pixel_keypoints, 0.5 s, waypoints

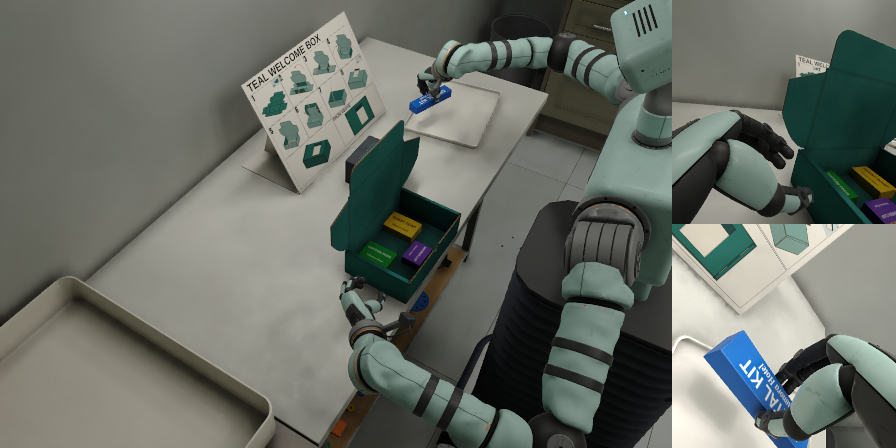R 260 -354 1594, 23 53 82, -59 -59 55, 27, tips 13 18 105, 18 58 106, 4 58 105. L 66 125 1102, 43 -26 87, 82 52 -24, 31, tips 13 -17 105, 17 -61 105, 3 -61 105. Base. Camera 1860, 0 -68 -73

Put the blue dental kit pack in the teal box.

R598264441607319448597311443t500505499i500497499m500498499 L508633500t500500500i500500500m500500500 B500500500
